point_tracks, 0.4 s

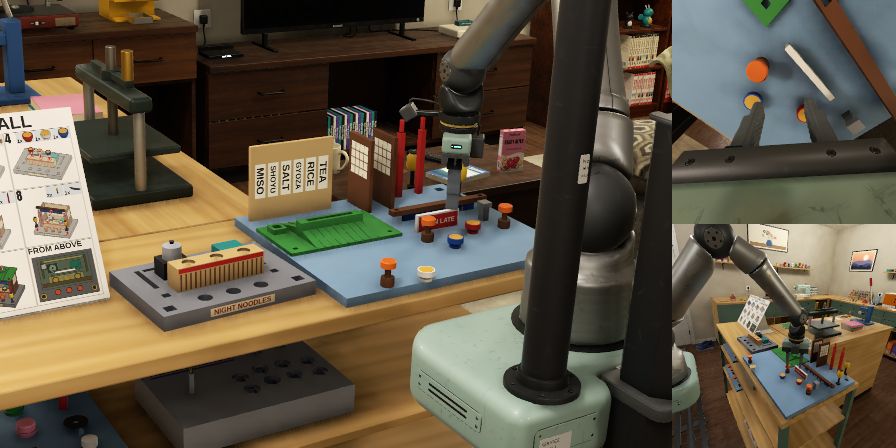R 201 -46 1886, -4 94 35, 14 -34 93, 45. Base. Camera 701, 4 -94 -35
0: (457.2, 128.9, 1.844)
1: (451.0, 202.3, 1.855)
2: (452.5, 190.3, 1.916)
base: (0.000, 0.000, 0.000)

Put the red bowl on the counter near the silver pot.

0: (477.9, 145.1, 1.879)
1: (471.2, 216.9, 1.891)
2: (473.5, 204.6, 1.952)
